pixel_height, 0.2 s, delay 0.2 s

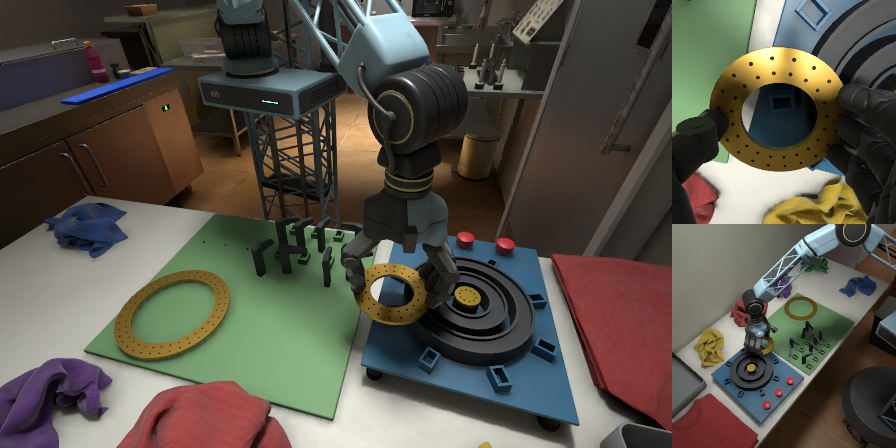R 85 395 368, 0 100 1, 100 0 -4, 95, tips 0 -60 176, 30 53 178, 0 57 178, -30 53 178. Camera 533, -2 60 80, 100 3 0

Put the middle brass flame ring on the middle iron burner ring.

R455273147500500500485t500542493i500478498m500477499r500477498
